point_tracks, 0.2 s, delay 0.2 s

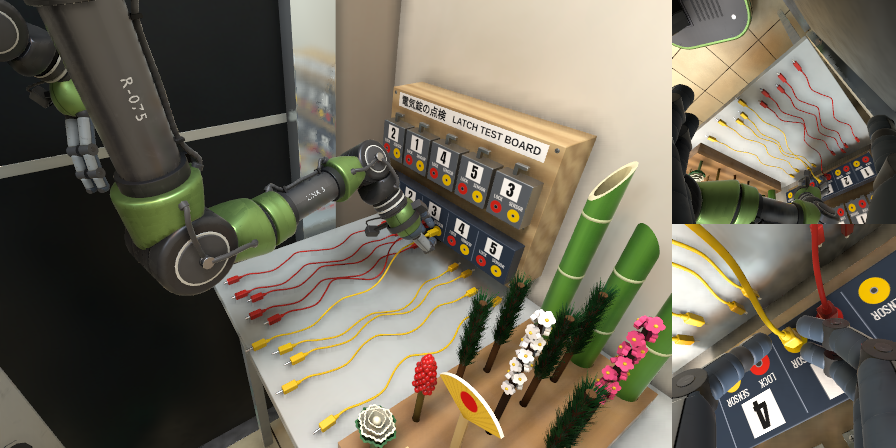R 196 20 810, 59 29 75, -22 -83 51, 20, tips 0 -18 145, 12 18 146, -12 20 147. L -344 -110 619, 21 75 62, 21 -66 73, 126, tips 0 75 145, 12 -74 147, -12 -74 147. Base. Camera 1370, 0 -83 -56
0: (401.0, 214.7, 0.720)
1: (430.2, 240.2, 0.800)
2: (423.8, 224.4, 0.820)
3: (0.000, -0.018, 0.145)
4: (0.012, 0.018, 0.146)
5: (-0.012, 0.020, 0.147)
10: (77.9, 83.4, 0.544)
11: (149.6, 134.1, 0.672)
12: (94.2, 181.6, 0.566)
13: (0.000, 0.075, 0.145)
14: (0.012, -0.074, 0.147)
15: (-0.012, -0.074, 0.147)
base: (0.000, 0.000, 0.000)

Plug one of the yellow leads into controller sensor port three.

0: (400.3, 215.8, 0.720)
1: (428.4, 238.0, 0.804)
2: (424.5, 228.4, 0.816)
3: (0.000, -0.010, 0.145)
4: (0.012, 0.010, 0.146)
5: (-0.012, 0.010, 0.147)
10: (77.6, 83.4, 0.544)
11: (149.4, 134.0, 0.671)
12: (94.0, 181.7, 0.566)
